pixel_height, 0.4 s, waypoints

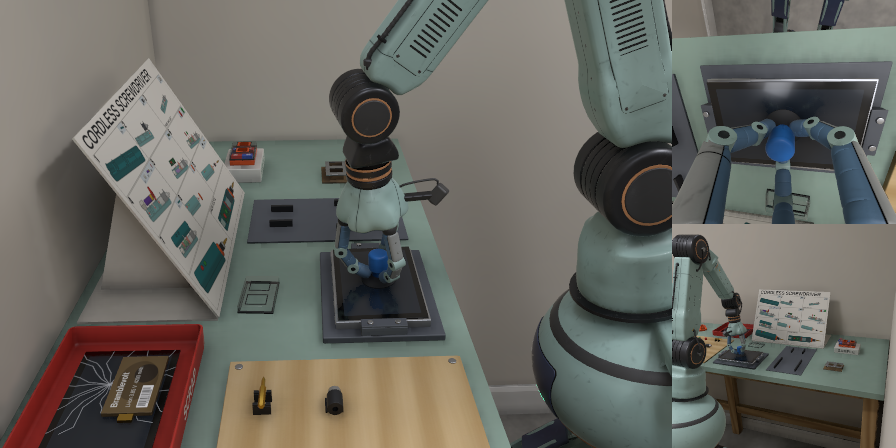R 57 482 820, 10 99 13, -47 16 -87, 19, tips 0 -19 146, 15 7 144, -14 7 144. Base. Camera 526, 0 45 89, 100 0 0

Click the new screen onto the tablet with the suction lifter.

R375276035522499492507t500533478i464481469m536482470 B500500500
